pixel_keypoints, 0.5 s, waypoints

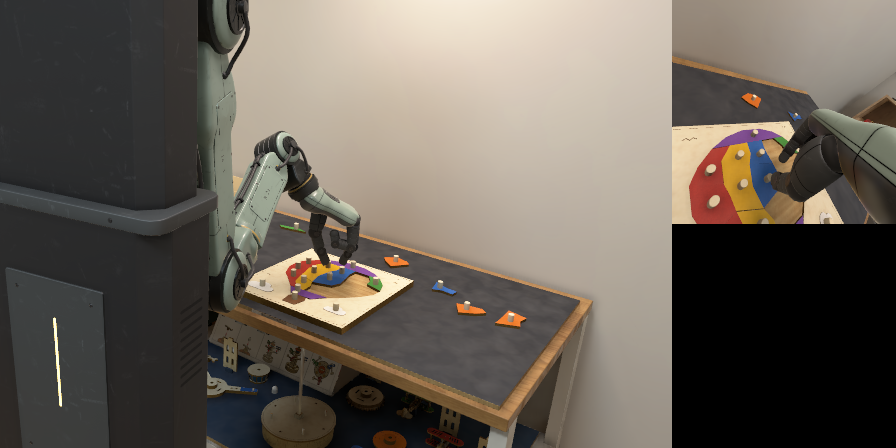R -3 71 1360, -3 95 33, 99 -1 14, 8, tips 20 37 148, 21 75 150, 8 54 84, -13 49 76. Base. Camera 579, 8 -94 -32

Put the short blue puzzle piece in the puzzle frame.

R546467506539549502546545509t500500501i500500500m500499506r500499503
